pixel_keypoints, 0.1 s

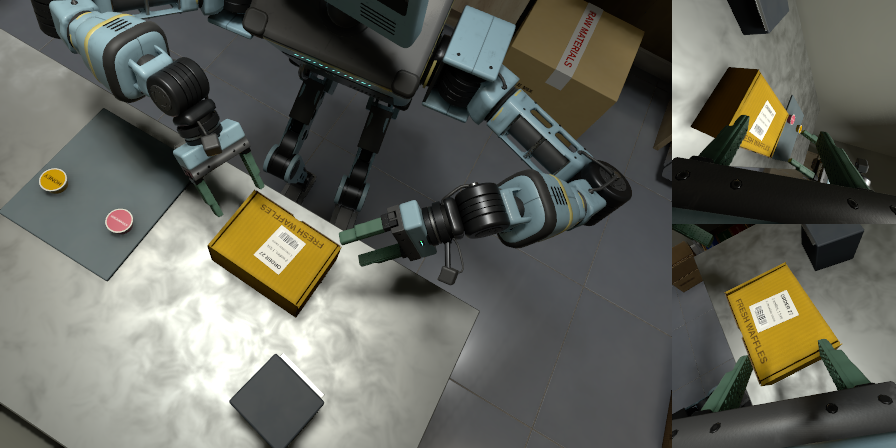R -175 -51 869, 32 77 55, -75 57 -35, 79. L 35 41 814, -92 29 27, -38 -45 -81, 80. Base. Camera 1752, 13 -39 -91

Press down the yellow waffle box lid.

R359325494412400490360440490 L589504500509516500530553500
